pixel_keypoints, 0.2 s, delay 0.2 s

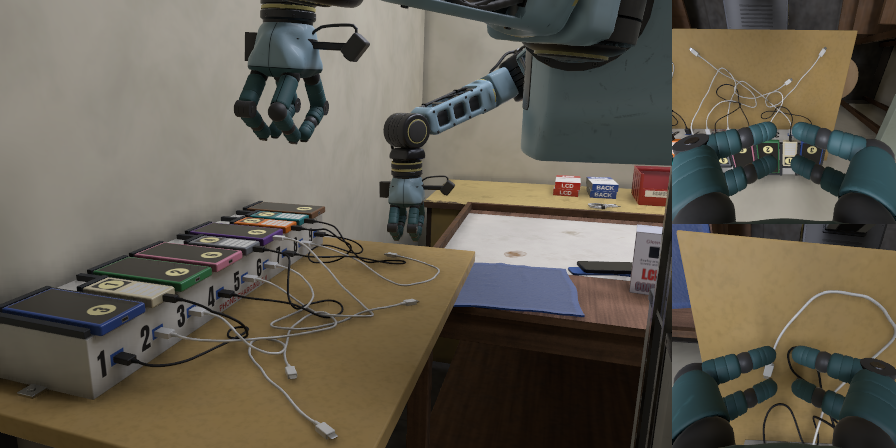R 141 37 1133, 3 97 23, -28 23 -93, 13, tips 19 -14 109, 19 15 109, -19 15 109, -19 -14 109. L -59 -87 649, -6 96 27, -36 23 -90, 12, tips 19 15 109, 19 -14 109, -19 -14 109, -19 14 109. Base. Camera 1199, -1 -97 -24

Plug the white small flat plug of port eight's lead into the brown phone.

R569441515572525511567531518t500500500i500500500m500500500r500500500 L451219500440387497454382503t500500500i500500500m500500500r500500500
